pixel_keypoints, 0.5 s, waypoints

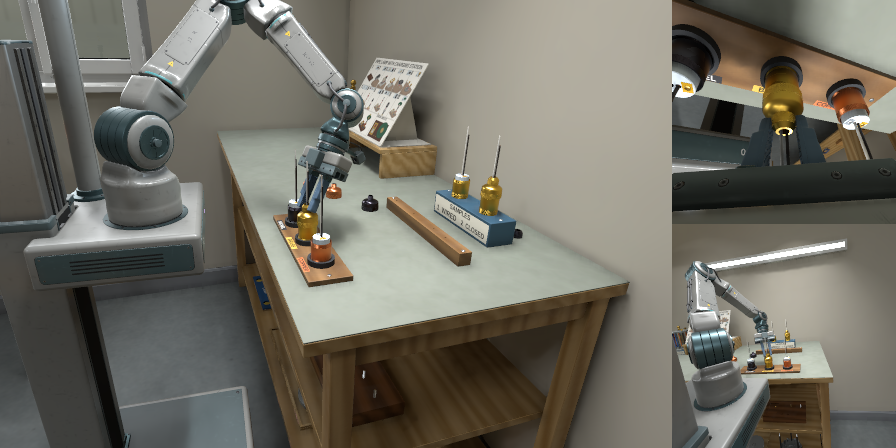R -61 -42 953, -38 92 2, 69 30 -66, 24. Base. Camera 432, 2 -92 -39

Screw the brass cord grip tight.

R498409440475470502468478500 B500500500
